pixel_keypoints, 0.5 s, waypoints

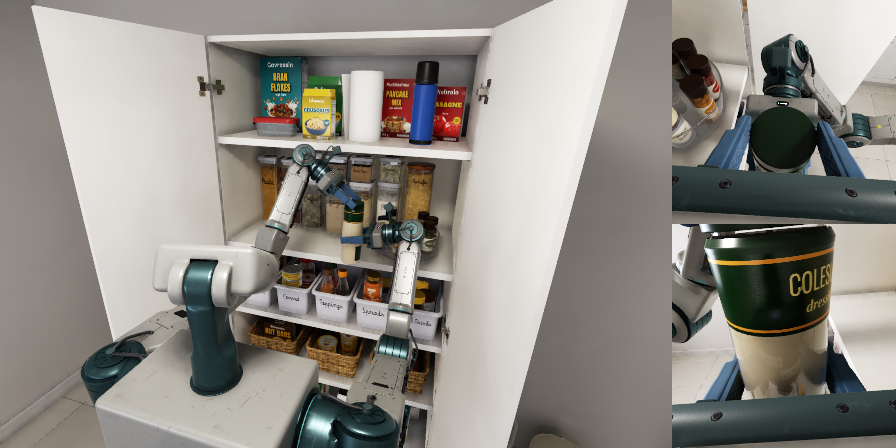R 35 39 1126, -96 5 28, 25 -33 91, 63. L 58 -69 1082, 75 66 1, -27 32 -91, 62. Camera 1903, 2 -94 -35

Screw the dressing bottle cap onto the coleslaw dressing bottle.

R546507527512523496509510490 L492426520510471499524460502
